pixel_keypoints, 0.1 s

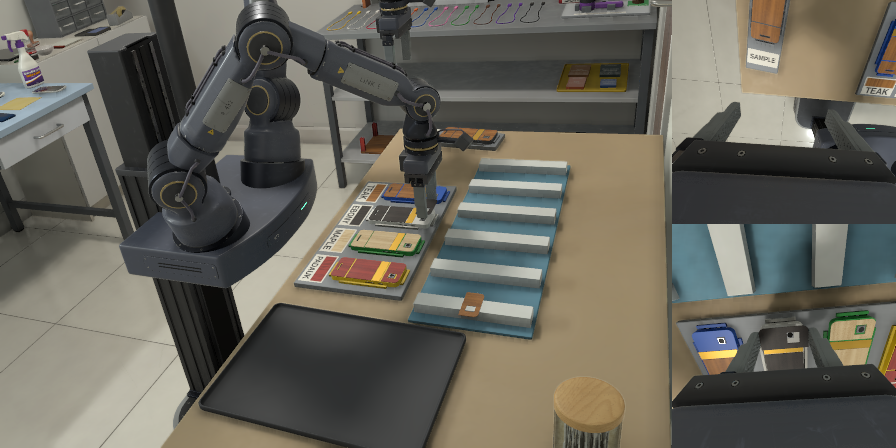R 186 -42 1341, 14 86 49, -38 51 -77, 61. L 156 -397 1610, 14 86 49, -37 51 -78, 110. Base. Camera 712, -14 -86 -50

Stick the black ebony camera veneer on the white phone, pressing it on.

R582393509590459506581486510 L557184500554271500570246500 B500500500
